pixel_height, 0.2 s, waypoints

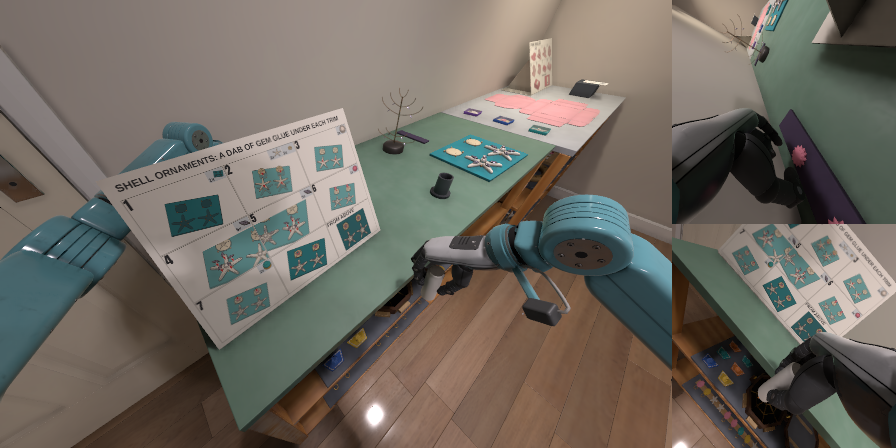R 181 374 226, 0 100 1, -76 0 65, 21, tips 15 27 124, 21 63 125, 4 63 125. L -263 388 566, -21 95 23, -73 0 -68, 24, tips 16 -20 107, 16 -74 108, 6 -43 74. Base. Head 10 44. Camera 420, 0 70 72, 100 0 0

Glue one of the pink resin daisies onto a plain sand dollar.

R431282046500500500485t501508498i500494499m500498499 L249187026500500500501t500500500m500500500 B500500500
